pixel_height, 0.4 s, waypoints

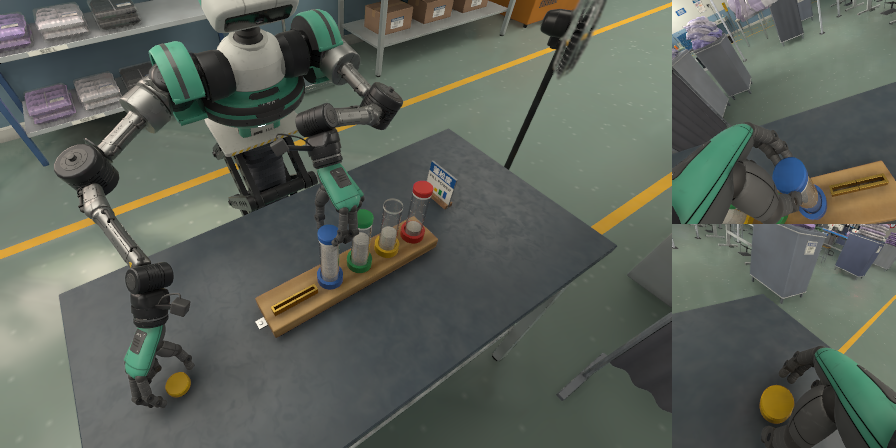R -326 755 240, 32 93 -18, -49 1 -87, 63, tips 15 8 124, 23 86 126, 6 86 125, -10 41 66, -21 39 60. L -14 577 481, -19 96 -20, -69 1 72, 38, tips 15 -20 124, 24 -73 125, 6 -72 125, -10 -43 56, -22 -42 51. Base. Camera 786, 0 75 66, 100 0 0

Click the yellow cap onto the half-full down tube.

R173382026500500500500t500500500i500500500m500500500r500500500l500500500 L329235195500500500485t504464488i497519495m499517494r500500500l500500500 B500500500
